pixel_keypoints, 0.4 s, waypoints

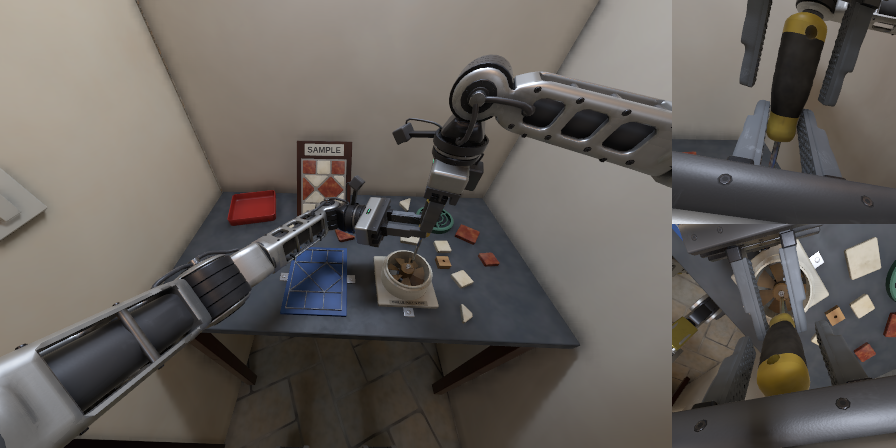R 176 -18 421, 1 69 72, 40 -66 63, 56. L 170 4 446, 89 12 -43, -40 64 -65, 27. Base. Head 0 45. Camera 525, 0 -71 -71

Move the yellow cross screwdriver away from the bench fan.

R611421509582513542596482502 L491471515541483537543474498 B500500500
